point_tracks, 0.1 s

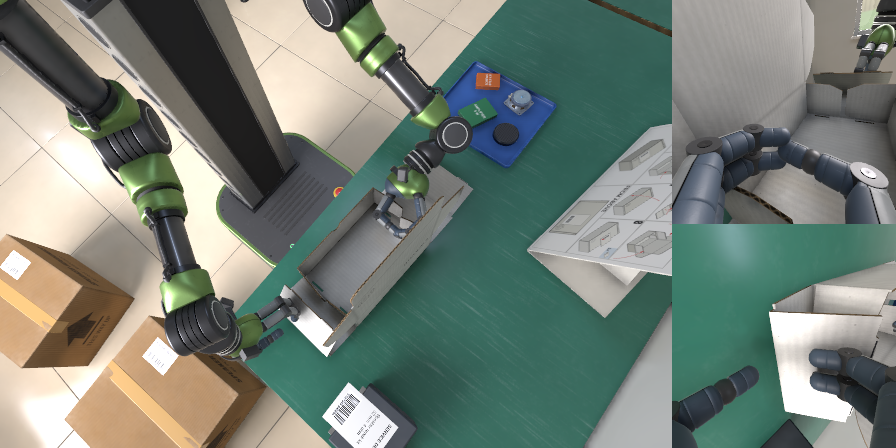R -97 202 796, 66 -4 75, 46 -76 -45, 43, tips 0 -30 129, 12 29 131, -12 30 131. L 126 28 789, -19 97 -13, -91 -13 39, 0, tips 0 4 129, 12 -4 130, -12 -4 131. Base. Camera 846, -11 -32 -94
0: (238.0, 336.1, 0.706)
1: (281.5, 331.0, 0.810)
2: (294.0, 311.2, 0.782)
3: (0.000, -0.030, 0.129)
4: (0.012, 0.029, 0.131)
5: (-0.012, 0.030, 0.131)
10: (406.5, 180.3, 0.804)
11: (392.0, 236.1, 0.793)
12: (401.5, 237.5, 0.785)
13: (0.000, 0.004, 0.129)
14: (0.012, -0.004, 0.130)
15: (-0.012, -0.004, 0.131)
base: (0.000, 0.000, 0.000)

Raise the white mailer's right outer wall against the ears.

0: (239.5, 336.5, 0.707)
1: (282.7, 331.4, 0.811)
2: (295.3, 311.5, 0.783)
4: (0.012, 0.030, 0.131)
5: (-0.012, 0.029, 0.131)
10: (405.6, 181.4, 0.812)
11: (390.6, 236.4, 0.799)
12: (400.2, 237.9, 0.792)
13: (0.000, 0.001, 0.127)
14: (0.012, -0.001, 0.129)
15: (-0.012, -0.001, 0.129)
